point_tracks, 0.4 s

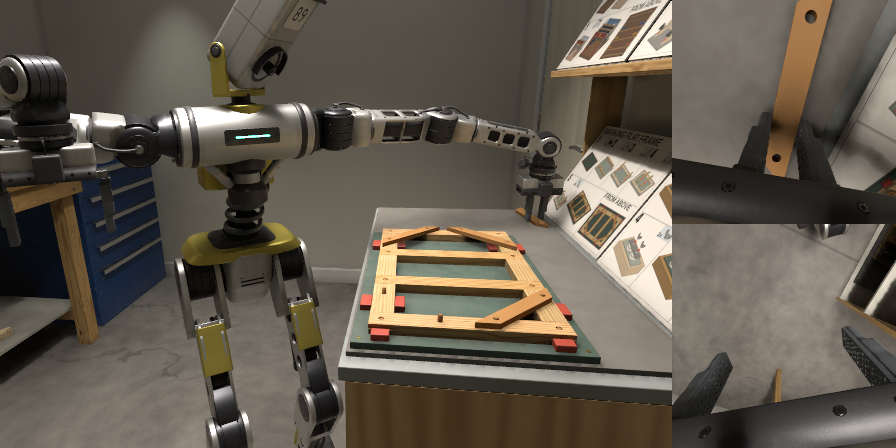R -395 9 652, 2 96 29, 89 -15 42, 110. L 564 -21 1276, 3 91 42, 100 -2 -1, 25. Base. Camera 1234, -2 -96 -29
0: (46.3, 146.3, 0.617)
1: (9.5, 236.5, 0.624)
2: (112.6, 222.9, 0.680)
10: (540.2, 175.4, 1.225)
11: (541.2, 215.4, 1.275)
12: (525.4, 215.8, 1.276)
base: (0.000, 0.000, 0.000)

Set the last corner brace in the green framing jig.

10: (540.4, 157.3, 1.185)
11: (536.3, 199.4, 1.236)
12: (529.0, 199.5, 1.235)
